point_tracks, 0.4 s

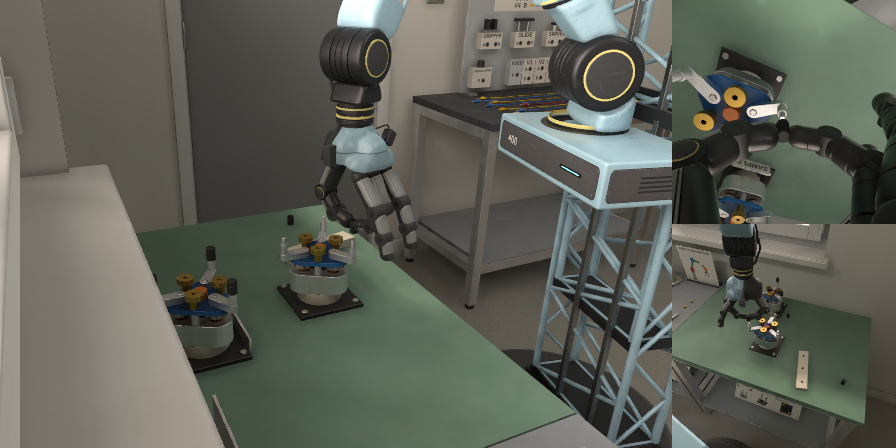R 30 6 1008, 0 93 38, 72 26 -64, 7, tips 0 -17 157, 30 94 176, 0 14 158, -30 95 176. Base. Camera 562, 2 -92 -40
0: (353.6, 156.8, 0.962)
1: (347.0, 224.3, 1.016)
2: (359.1, 228.5, 0.999)
3: (0.000, -0.017, 0.157)
4: (0.030, 0.094, 0.176)
5: (0.000, 0.014, 0.158)
6: (-0.030, 0.095, 0.176)
base: (0.000, 0.000, 0.000)

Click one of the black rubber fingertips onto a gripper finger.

0: (352.6, 160.2, 0.964)
1: (348.7, 228.0, 1.015)
2: (357.4, 231.1, 1.002)
3: (0.000, -0.002, 0.147)
5: (0.000, -0.010, 0.144)
